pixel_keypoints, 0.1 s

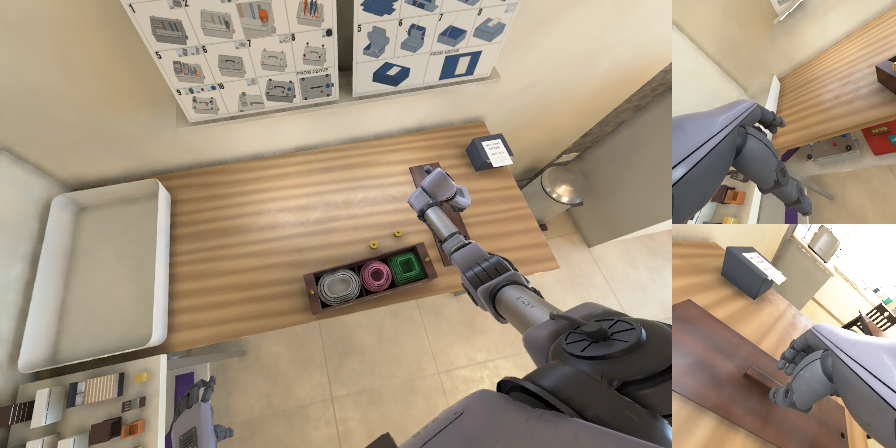R 390 -71 971, 0 38 93, 98 -19 7, 27, tips 15 26 125, 22 68 125, 5 68 125, -11 40 66, -27 38 60. L -265 412 620, -7 28 96, 51 83 -21, 96, tips 15 12 123, 26 -105 124, 5 -106 125, -16 -106 122, -40 -102 103. Base. Head -31 68. Camera 1731, 0 -38 -92

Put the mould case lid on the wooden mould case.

R620448522602473520611471519t500500500i500500500m500500500r500500500l500500499 L360806500 B500500500 E501500
